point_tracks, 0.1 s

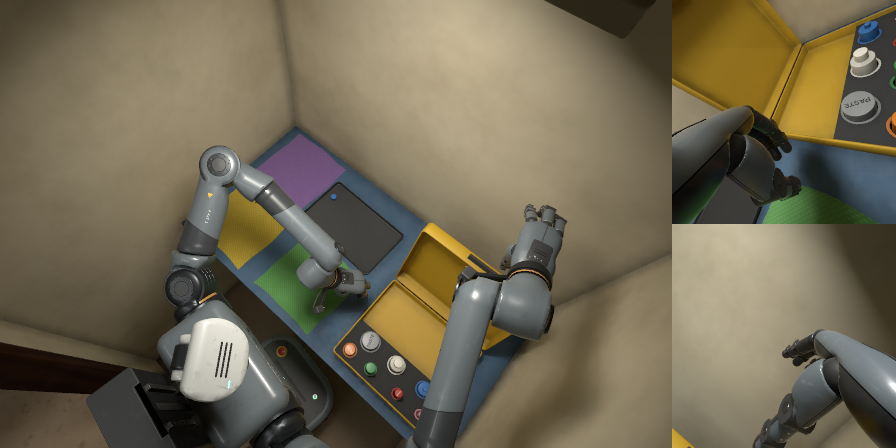R 353 28 754, 24 0 97, 46 -88 -11, 96, tips 17 -13 122, 29 106 123, 6 107 125, -18 107 121. L 45 206 1179, -3 39 92, -100 7 -6, 32, tips 17 -23 124, 26 -71 124, 6 -71 125, -13 -40 67. Camera 1261, 0 -42 -91
0: (535.3, 239.9, 0.638)
1: (504.0, 263.8, 0.761)
2: (535.2, 210.7, 0.748)
3: (0.017, -0.013, 0.122)
4: (0.029, 0.106, 0.123)
5: (0.006, 0.107, 0.125)
6: (-0.018, 0.107, 0.121)
10: (352.6, 281.9, 1.069)
11: (341.3, 292.6, 1.178)
12: (358.5, 291.2, 1.181)
13: (0.017, -0.023, 0.124)
14: (0.026, -0.071, 0.124)
15: (0.006, -0.071, 0.125)
16: (-0.013, -0.040, 0.067)

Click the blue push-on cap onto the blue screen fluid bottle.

0: (535.3, 239.7, 0.638)
1: (504.0, 263.8, 0.761)
2: (535.2, 210.7, 0.748)
4: (0.029, 0.106, 0.124)
10: (349.0, 266.7, 1.089)
11: (338.2, 279.3, 1.197)
12: (354.9, 276.7, 1.202)
13: (0.017, -0.023, 0.123)
